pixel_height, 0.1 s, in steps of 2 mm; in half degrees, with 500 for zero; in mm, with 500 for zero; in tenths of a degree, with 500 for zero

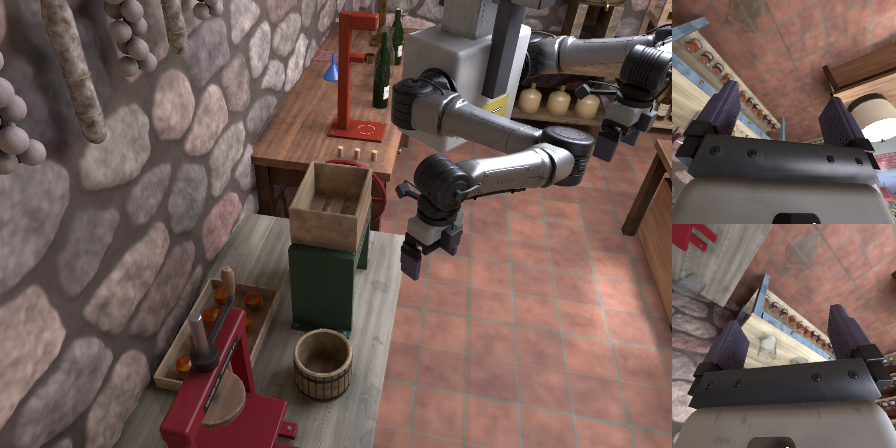R 180 666 713, 0 100 0, 77 0 64, 94. L 603 571 965, 0 100 0, 77 0 64, 94. Base. Camera 1982, 0 64 77, 100 -1 0

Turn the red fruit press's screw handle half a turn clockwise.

R424256658500497500500 L615145705
